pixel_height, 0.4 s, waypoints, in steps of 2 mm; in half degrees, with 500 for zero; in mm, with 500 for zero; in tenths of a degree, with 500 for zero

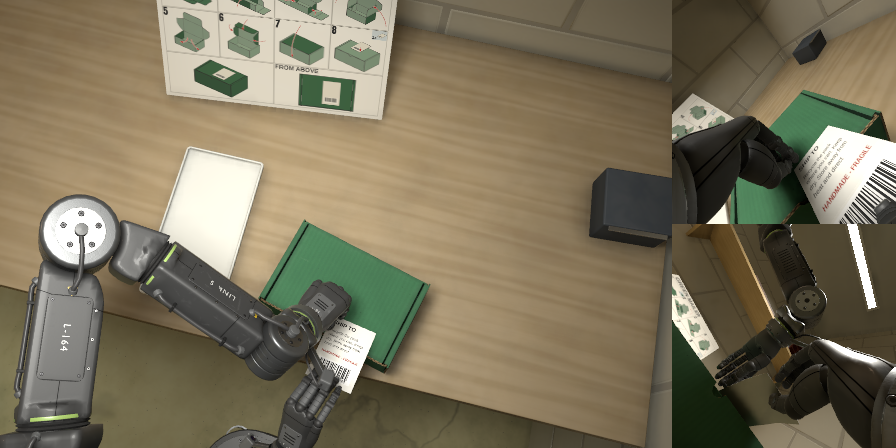R -17 1096 120, 57 19 80, -8 -95 29, 15, tips 13 25 104, 18 52 106, 3 53 106, -10 52 102, -23 54 92. L 1 1122 224, 6 100 7, -62 9 -78, 0, tips 12 -40 100, 22 -42 106, 3 -40 104, -11 -42 102, -23 -44 92. Base. Camera 2043, 0 95 32, 100 0 0

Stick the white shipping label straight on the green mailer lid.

R322376473500500500501t500500500i500500500m500500500r500500500l500500500 L334315454500500500500t496502500i500499500m500499501r500499500l500499500 B500500500
